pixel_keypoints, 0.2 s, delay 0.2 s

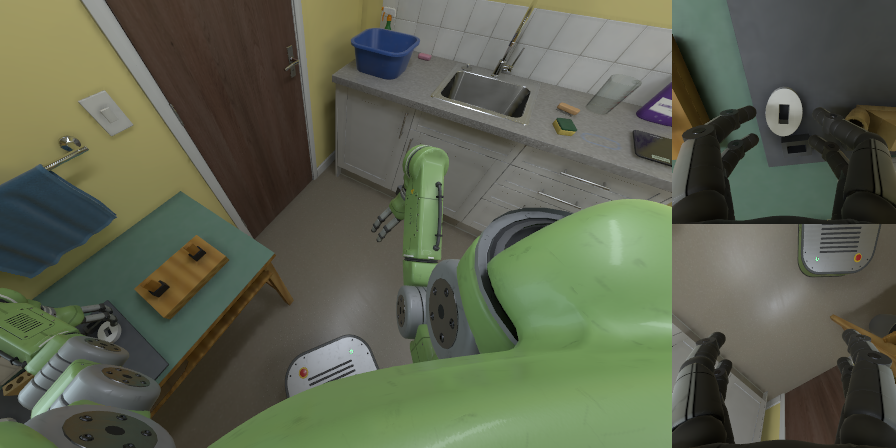R 195 8 703, 0 55 84, -93 30 -20, 126, tips 18 -74 147, 18 74 147, -18 74 147, -18 -74 147. L -729 321 681, 0 55 84, -67 62 -41, 62, tips 18 39 146, 18 -39 146, -18 -39 146, -18 39 146. Base. Camera 811, 0 -55 -84

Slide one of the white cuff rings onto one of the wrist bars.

R571467500581492500540513500 L231649537253676530285642533t500500500i500500500m500500500r500500500 B500500500
